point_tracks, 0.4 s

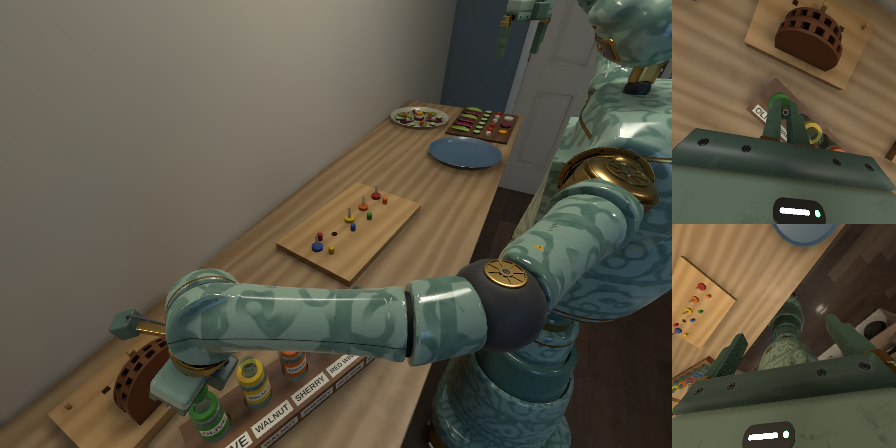R 500 -477 914, 2 79 61, 93 -23 27, 110. L -204 227 473, -37 65 67, 33 -58 75, 9. Base. Camera 653, -2 -79 -61
0: (531.7, -3.2, 0.841)
1: (497.9, 51.7, 0.897)
2: (535.1, 47.4, 0.932)
10: (199.6, 348.8, 0.393)
11: (198.0, 373.0, 0.483)
12: (184.8, 392.2, 0.462)
base: (0.000, 0.000, 0.000)

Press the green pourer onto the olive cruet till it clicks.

10: (204.3, 358.5, 0.405)
11: (200.0, 383.2, 0.492)
12: (191.3, 396.3, 0.478)
